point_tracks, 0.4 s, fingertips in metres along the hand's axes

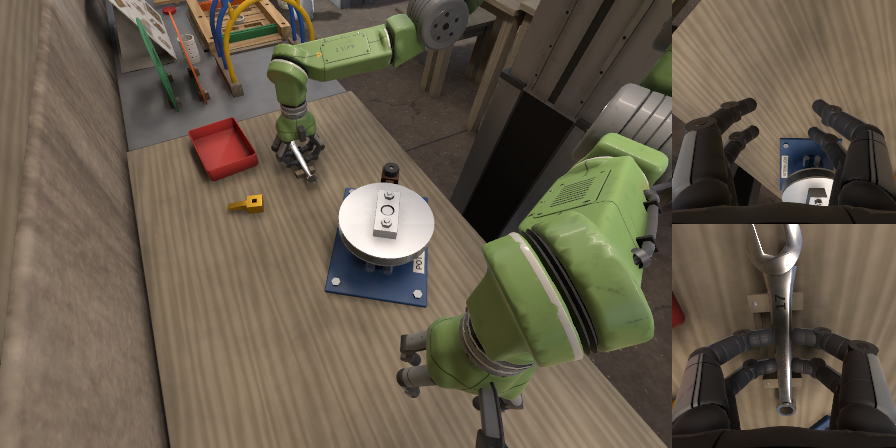R -96 -169 886, -1 58 82, 92 -32 24, 14, tips 18 -16 130, 18 14 130, -18 14 130, -18 -15 130. L 135 189 408, 0 60 80, -98 -14 11, 62, tips 18 39 147, 18 -39 146, -18 -39 146, -18 39 146. Base. Camera 1416, 0 -60 -80
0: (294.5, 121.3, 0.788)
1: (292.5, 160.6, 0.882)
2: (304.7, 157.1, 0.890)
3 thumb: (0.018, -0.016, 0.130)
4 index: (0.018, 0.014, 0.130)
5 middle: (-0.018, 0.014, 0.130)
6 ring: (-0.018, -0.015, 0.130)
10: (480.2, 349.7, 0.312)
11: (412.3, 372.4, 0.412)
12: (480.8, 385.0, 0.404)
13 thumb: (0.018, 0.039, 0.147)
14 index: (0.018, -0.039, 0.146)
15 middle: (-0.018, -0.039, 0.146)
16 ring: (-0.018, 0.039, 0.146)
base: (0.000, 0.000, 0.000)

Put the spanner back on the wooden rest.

0: (294.6, 121.6, 0.788)
1: (291.1, 161.2, 0.881)
2: (306.1, 156.8, 0.891)
3 thumb: (0.018, -0.021, 0.130)
4 index: (0.018, 0.019, 0.129)
5 middle: (-0.018, 0.019, 0.129)
6 ring: (-0.018, -0.020, 0.130)
10: (480.5, 349.7, 0.312)
11: (412.3, 372.4, 0.412)
12: (481.2, 385.1, 0.403)
14 index: (0.018, -0.039, 0.147)
15 middle: (-0.018, -0.039, 0.147)
16 ring: (-0.018, 0.039, 0.147)
